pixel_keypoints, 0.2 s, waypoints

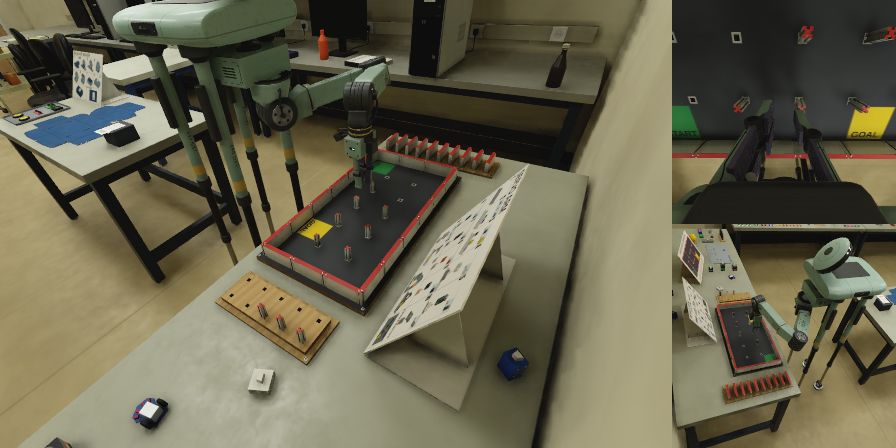R 77 -133 969, 8 77 64, -57 56 -60, 25. Base. Camera 1382, -7 -77 -64

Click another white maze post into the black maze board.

R511395450518445455510457454
